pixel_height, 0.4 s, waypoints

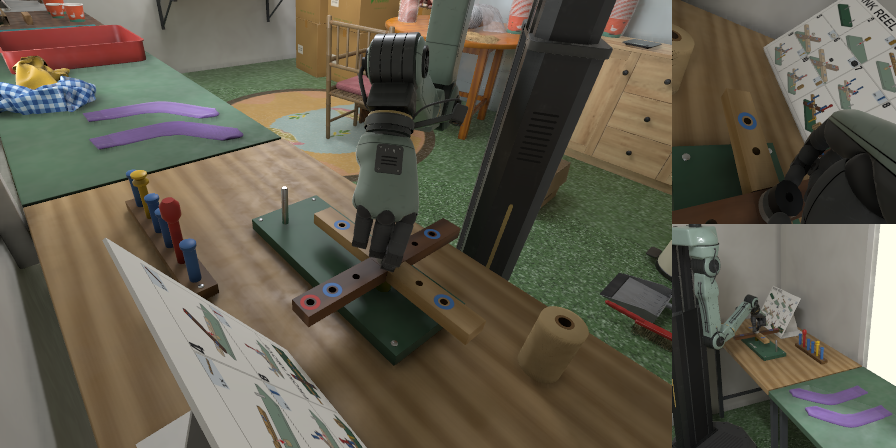R 89 359 427, -3 100 2, -10 2 -99, 15, tips 23 32 129, 23 80 131, 8 53 84, -14 50 75. Base. Camera 448, 3 59 81, 100 -5 0

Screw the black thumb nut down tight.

R384252089500500500498t483502499i517496500m500500500r500500500 B500500500
